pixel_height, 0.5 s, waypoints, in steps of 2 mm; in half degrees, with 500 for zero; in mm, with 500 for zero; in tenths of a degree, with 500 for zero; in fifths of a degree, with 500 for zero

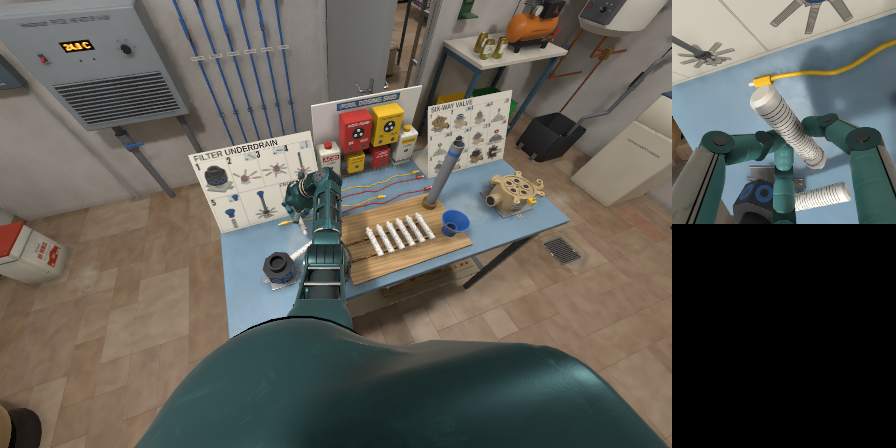R -148 696 517, -28 96 -3, 86 23 -45, 11, tips 0 -7 146, 24 14 153, -6 4 147. Base. Head -26 55. Camera 1639, 0 82 57, 100 0 0

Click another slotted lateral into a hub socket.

R285225463454546523510t500518487i457475467m527485475 B500500500
